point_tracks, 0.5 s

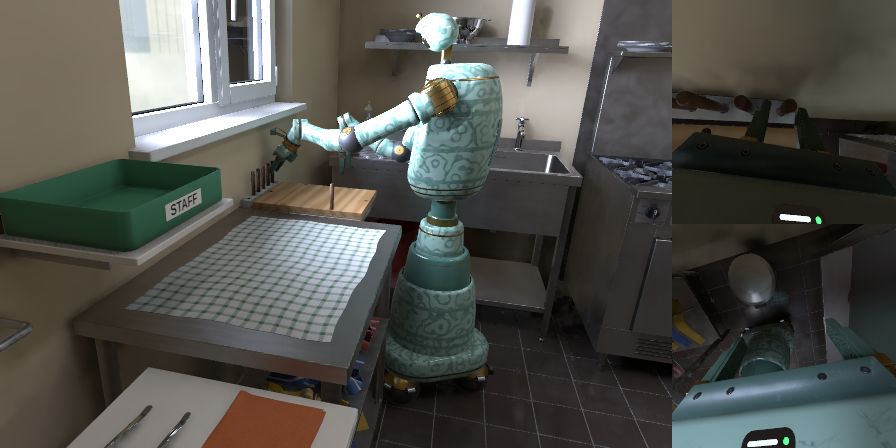R 43 -257 2230, -3 94 34, 26 -32 91, 110. L -251 -222 1957, -55 68 48, 38 -31 87, 36. Base. Camera 1413, 3 -94 -34
0: (345.2, 141.4, 2.189)
1: (340.9, 170.4, 2.171)
2: (347.6, 164.3, 2.289)
10: (288.0, 145.8, 1.899)
11: (276.5, 166.9, 1.981)
12: (269.7, 169.8, 1.932)
base: (0.000, 0.000, 0.000)

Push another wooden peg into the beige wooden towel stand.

0: (345.2, 141.4, 2.189)
1: (340.9, 170.4, 2.170)
2: (347.6, 164.4, 2.289)
10: (283.5, 145.8, 1.906)
11: (272.2, 166.8, 1.988)
12: (265.3, 169.7, 1.940)
